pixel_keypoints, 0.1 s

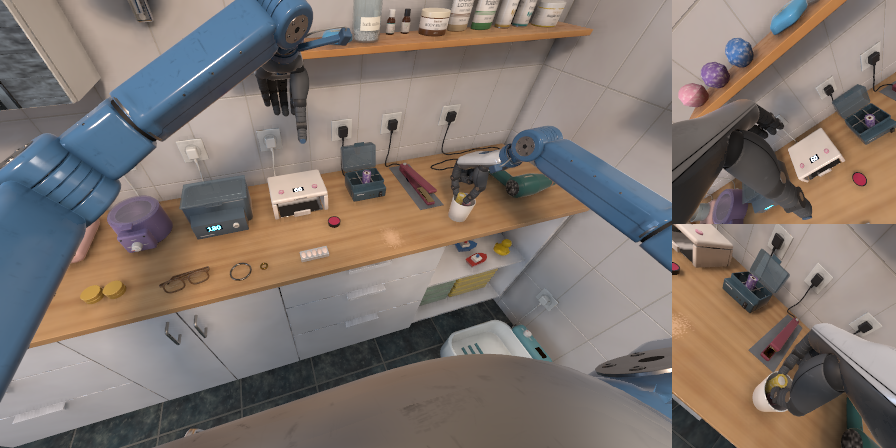R 430 -101 923, 1 70 71, -44 -64 63, 12, tips 22 42 176, 23 88 178, 9 64 89, -14 60 80, -31 59 73. L -105 -269 708, 0 70 71, 28 68 -67, 136, tips 22 15 175, 30 -149 177, 6 -149 178, -18 -150 173, -40 -147 146. Camera 692, 0 -70 -72

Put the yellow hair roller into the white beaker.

R640398473632451472622441480t499491500i499510500m500498505r500499504l501498503 L454270500465366500454328500
